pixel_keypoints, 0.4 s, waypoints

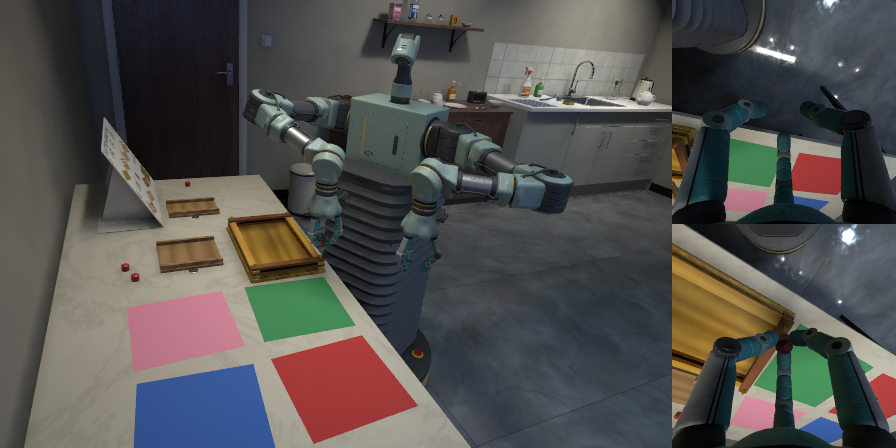R -41 49 1282, -9 90 43, 39 43 -81, 15, tips 0 -15 146, 14 7 145, -13 8 146. L 200 103 1175, -9 90 43, 92 24 -30, 42, tips 0 29 147, 25 -15 147, -25 -14 147. Base. Camera 693, 9 -90 -43

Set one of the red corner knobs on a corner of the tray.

R488467498483523493487528503t500506497i491495495m508495495 L583496500588562499562552501t500500500i500500500m500500500 B500500500
